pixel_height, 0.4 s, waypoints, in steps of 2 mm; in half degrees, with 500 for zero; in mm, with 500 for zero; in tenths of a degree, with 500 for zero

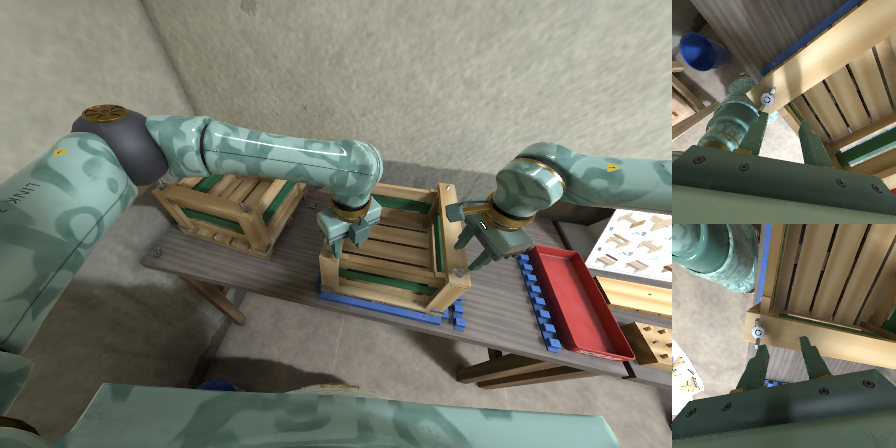R 280 410 252, -1 100 0, -22 0 98, 44. L 24 410 272, 0 100 1, 87 -1 48, 44. Base. Camera 1435, 0 77 64, 100 0 0

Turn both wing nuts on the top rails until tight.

R459264512499475499501 L332240513499475500501 B500500500
